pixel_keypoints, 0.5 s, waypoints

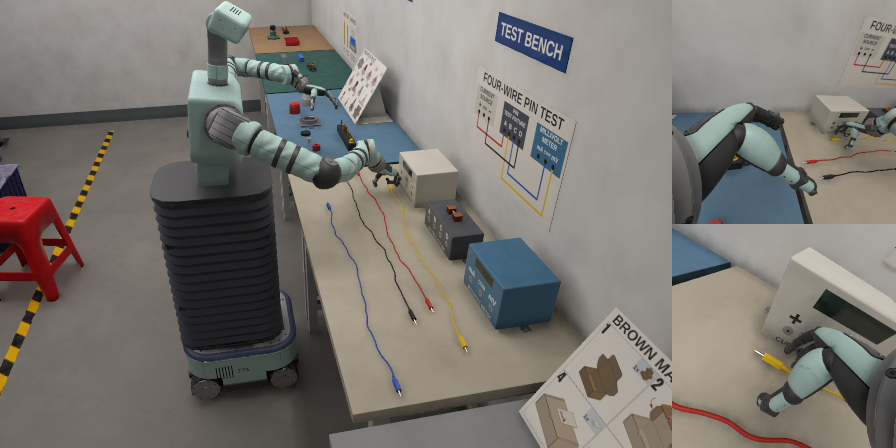R 186 -144 1884, -7 65 76, 99 -1 11, 45, tips 13 0 102, 13 78 102, 5 37 63. L -46 -459 2004, 27 91 -31, -94 18 -28, 81, tips 13 10 103, 18 -89 104, 3 -90 105. Base. Camera 1709, -1 -85 -52

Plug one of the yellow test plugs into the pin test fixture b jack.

R556412512542447511556447511t500510489i500491489m500500500 L480287500475327500499322500t500500500m500500500 B500500500
